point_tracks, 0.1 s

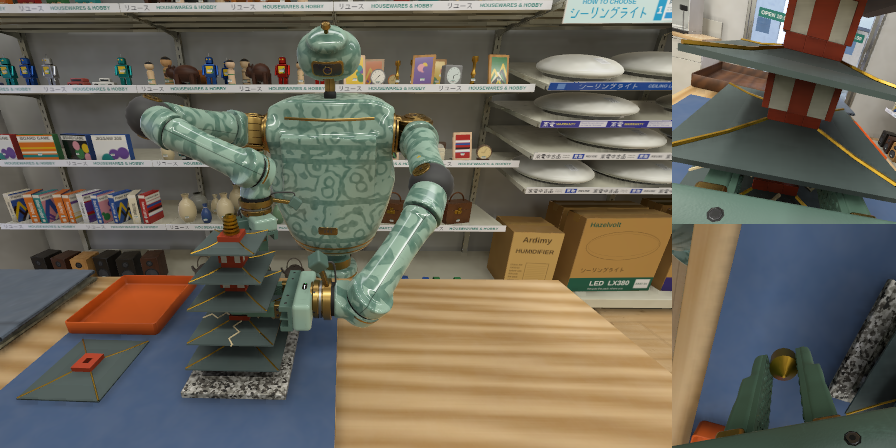R -168 86 716, 0 93 37, 53 32 -79, 21. L -158 126 541, -100 0 3, 3 -37 93, 45. Base. Camera 459, 0 -93 -36
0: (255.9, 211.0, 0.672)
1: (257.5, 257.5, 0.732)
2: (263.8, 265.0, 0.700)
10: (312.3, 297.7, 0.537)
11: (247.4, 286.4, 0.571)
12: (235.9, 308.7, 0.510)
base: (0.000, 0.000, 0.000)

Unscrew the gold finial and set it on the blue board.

0: (259.1, 231.2, 0.702)
1: (261.2, 274.9, 0.760)
2: (265.7, 281.4, 0.733)
10: (312.1, 282.1, 0.526)
11: (245.2, 272.9, 0.556)
12: (235.1, 290.6, 0.504)
